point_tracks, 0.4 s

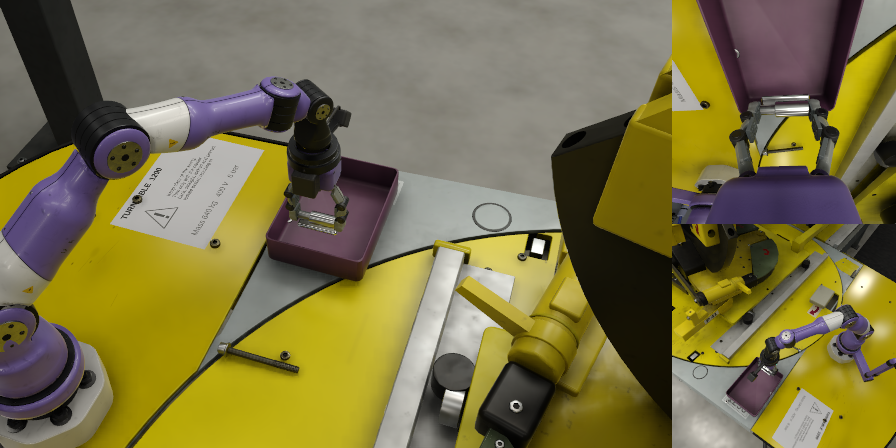R -27 -10 1027, 2 66 75, 94 24 -23, 55. Camera 850, -2 -66 -75
0: (312.9, 154.3, 0.937)
1: (291.9, 209.9, 1.036)
2: (341.3, 222.3, 1.018)

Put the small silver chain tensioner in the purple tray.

0: (314.3, 178.7, 0.971)
1: (296.8, 231.1, 1.068)
2: (338.6, 241.9, 1.053)
